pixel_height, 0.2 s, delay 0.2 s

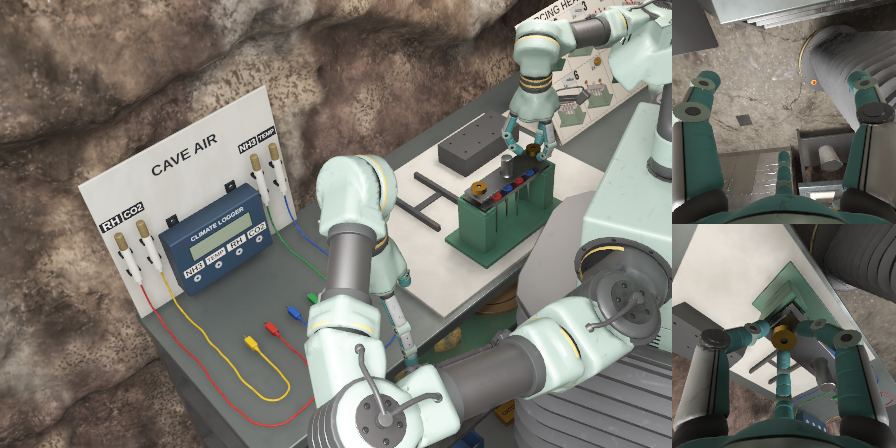R 262 988 1246, 0 100 0, -57 0 -82, 37, tips 0 -27 147, 22 13 146, -23 12 146. L -57 813 685, 0 100 0, 50 0 86, 142, tips 0 82 147, 71 -41 147, -71 -41 147. Base. Camera 1159, -10 67 73, 99 14 0

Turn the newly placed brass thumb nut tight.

R532147170500382500502t500500500i501501500m499501500 L377319346500500500500 B500500500
